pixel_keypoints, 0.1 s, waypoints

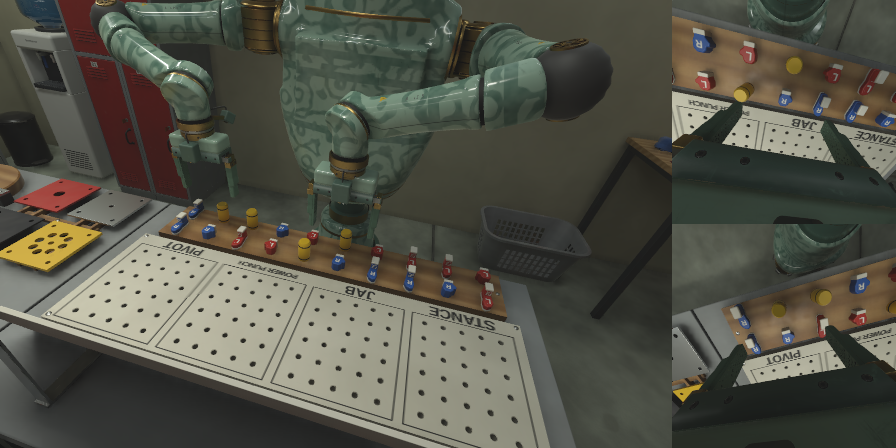R -281 -85 729, -3 81 59, 96 19 -22, 110. L 11 2 653, -8 81 58, 96 22 -17, 110. Base. Camera 1326, 8 -81 -58

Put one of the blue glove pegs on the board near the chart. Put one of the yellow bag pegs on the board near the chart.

R365367501349437496402453503 L511419502536510500474488501 B500500500
